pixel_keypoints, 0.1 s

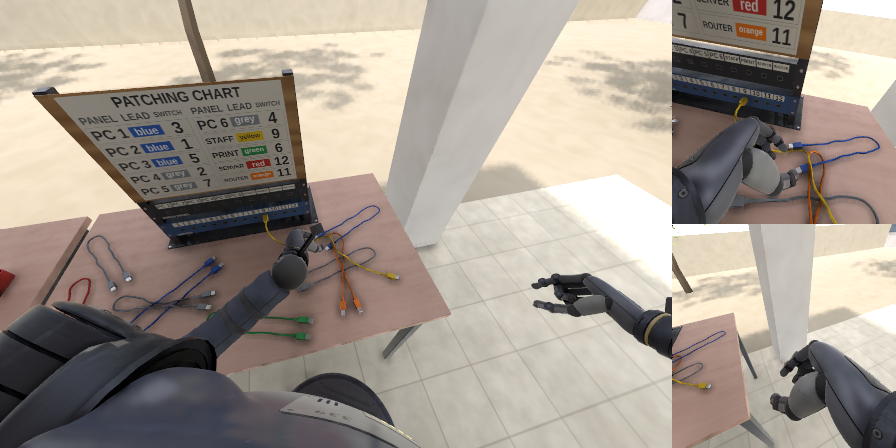R 443 153 485, -58 28 77, 45 -68 58, 17, tips 15 25 124, 15 69 126, 6 43 74, -10 40 66, -22 39 60. L -60 55 680, 50 13 85, 67 57 -48, 18, tips 15 -24 124, 15 -70 125, 6 -43 74, -10 -40 66, -22 -39 59. Base. Head 18 50. Camera 1461, 0 -65 -76

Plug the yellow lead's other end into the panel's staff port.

R789600500t500500500i500500500m500500500r500500500l500500500 L461521508491535498487525495t500500500i500501500m500500499r500500500l500499500 B500500500
